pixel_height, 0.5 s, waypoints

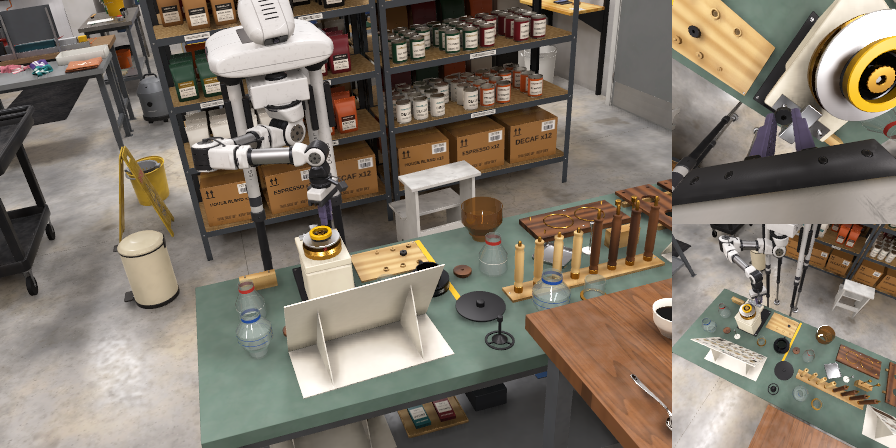R -137 888 1657, 0 100 1, -44 1 -90, 22. Base. Camera 1117, -6 48 88, 99 12 0

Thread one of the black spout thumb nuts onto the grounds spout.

R326221217500500500478 B500500500
